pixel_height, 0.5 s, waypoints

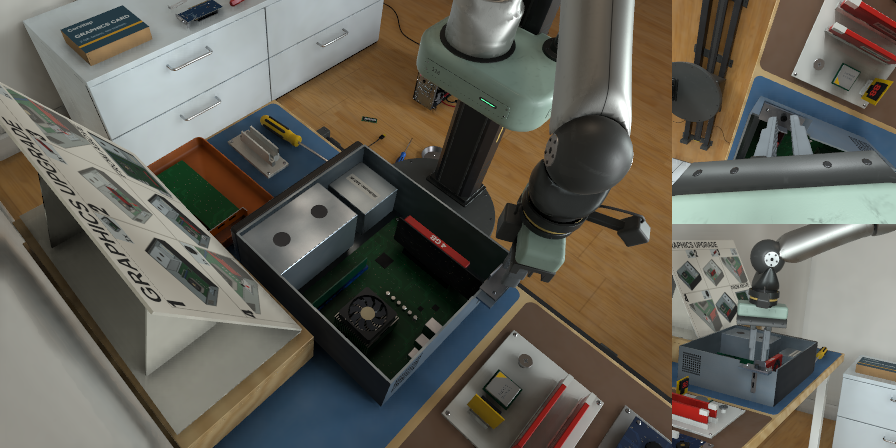R 265 569 342, 0 100 0, -29 0 -96, 16. Camera 693, 4 81 59, 100 -5 0

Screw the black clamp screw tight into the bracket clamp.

R511270124500375500500
